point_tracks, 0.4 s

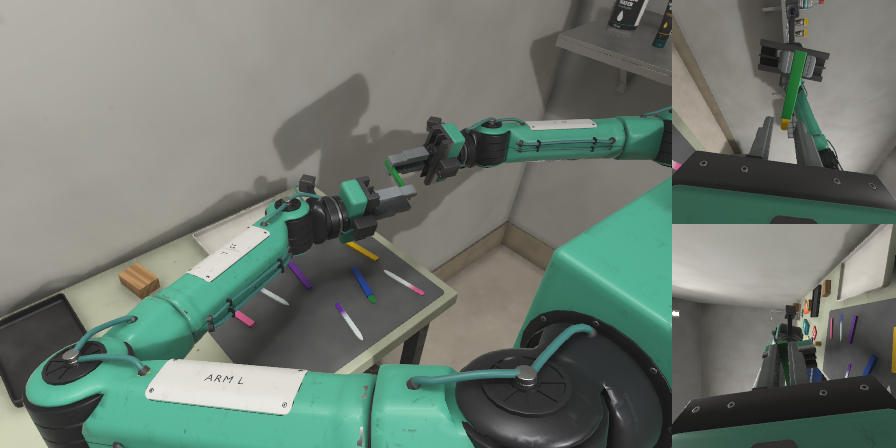R 102 -105 906, -91 23 -35, -16 59 79, 12. L 117 -43 863, 91 -23 35, 16 -60 -79, 27. Camera 684, 5 -77 -64
0: (448.8, 151.2, 0.949)
1: (394.9, 157.5, 0.894)
2: (390.5, 169.8, 0.919)
10: (339.9, 213.6, 0.821)
11: (407.9, 188.6, 0.845)
12: (400.6, 206.4, 0.882)

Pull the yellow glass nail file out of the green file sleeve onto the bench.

0: (448.7, 151.2, 0.949)
1: (394.0, 159.8, 0.898)
2: (391.3, 167.6, 0.914)
10: (340.0, 213.5, 0.821)
11: (405.8, 193.9, 0.855)
12: (402.7, 201.4, 0.871)
